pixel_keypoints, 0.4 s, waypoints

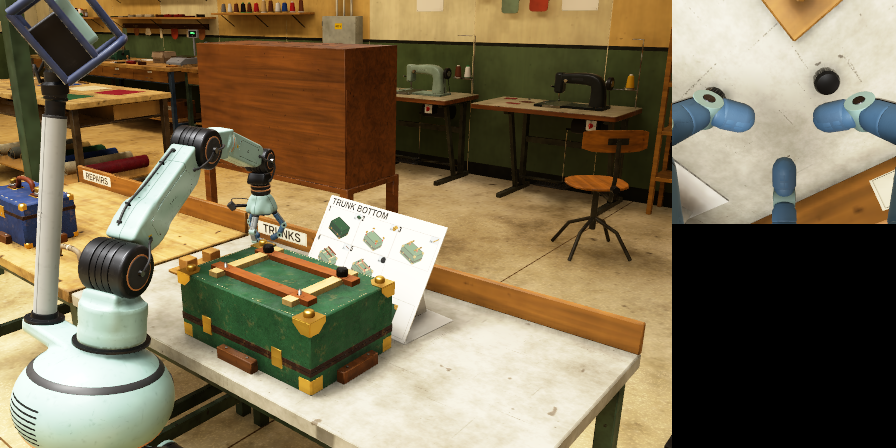R -225 50 2058, 1 96 30, 36 -28 89, 44, tips 0 -30 133, 26 15 132, -26 15 132. Base. Camera 774, -1 -95 -31

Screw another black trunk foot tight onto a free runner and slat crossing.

R425478525425539522428526528t500499500i500500500m500501500 B500500500
